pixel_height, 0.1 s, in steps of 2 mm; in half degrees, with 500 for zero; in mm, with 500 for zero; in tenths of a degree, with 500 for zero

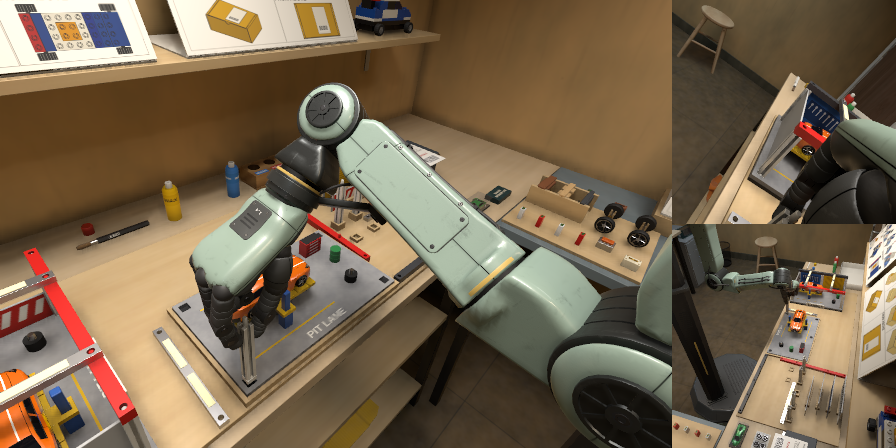R -78 368 294, -6 100 -6, -73 -8 -68, 0, tips 21 44 148, 21 71 150, 8 54 76, -13 52 67. Base. Camera 1292, 5 57 82, 100 -8 0

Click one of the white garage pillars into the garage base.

R244332460501499500499t501511496i502488496m500500500r500500500 B500500500
